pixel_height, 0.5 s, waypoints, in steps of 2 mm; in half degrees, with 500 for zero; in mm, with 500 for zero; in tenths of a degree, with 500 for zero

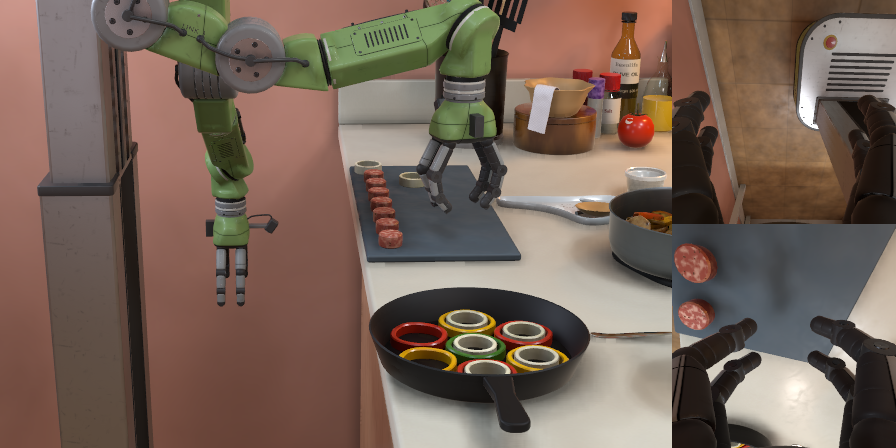R 185 463 1538, 0 100 -1, 94 0 33, 47, tips 18 -31 147, 18 31 147, -18 31 147, -18 -31 147. L -201 777 1987, 0 100 0, 4 0 -100, 126, tips 18 74 147, 18 -74 147, -18 -74 147, -18 74 147. Base. Camera 1455, 0 31 95, 100 0 0

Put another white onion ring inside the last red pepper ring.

R432162496501483501501t500500500i500500500m500499500r500500500 L232284339 B500500500
